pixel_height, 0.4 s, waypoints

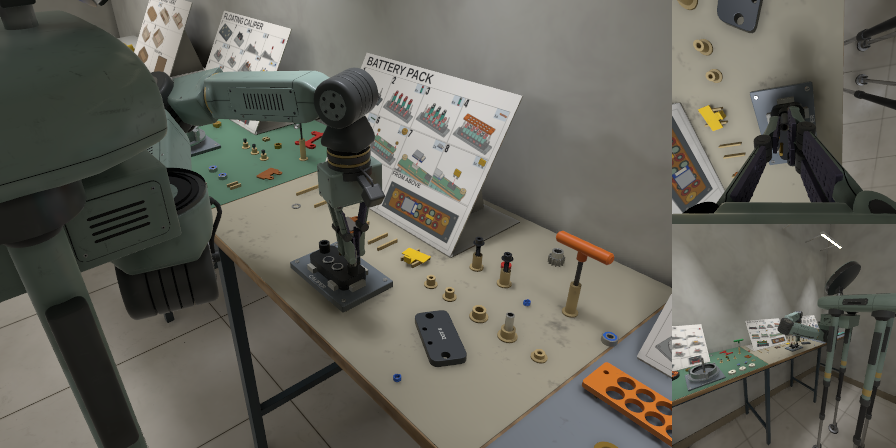R 1 486 731, 0 100 0, -90 0 -43, 9. Base. Camera 572, -3 52 86, 100 5 0

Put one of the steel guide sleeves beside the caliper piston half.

R352246086500500500515 B500500500
